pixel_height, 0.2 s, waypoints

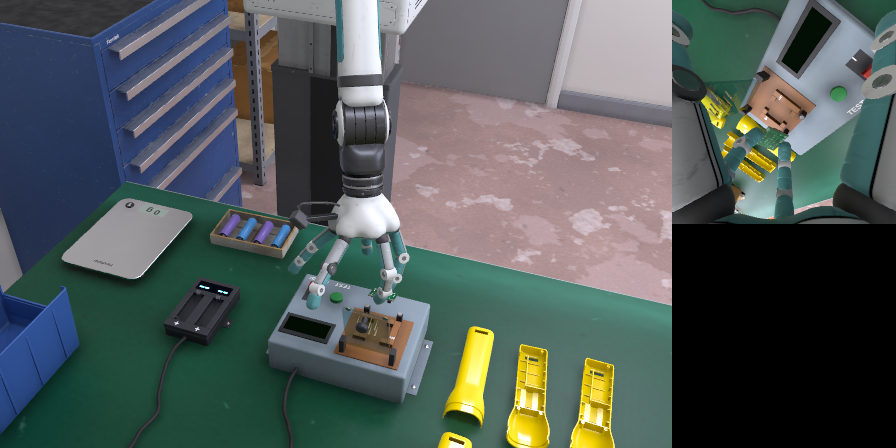R 60 704 781, 5 94 -32, 65 21 73, 158, tips 0 -119 127, 114 -37 128, 70 97 128, -19 28 148, -34 -11 148. Camera 840, 1 60 80, 100 -2 0

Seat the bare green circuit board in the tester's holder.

R370270148503508497500t500500500i500500500m500500500r499498499l501502499
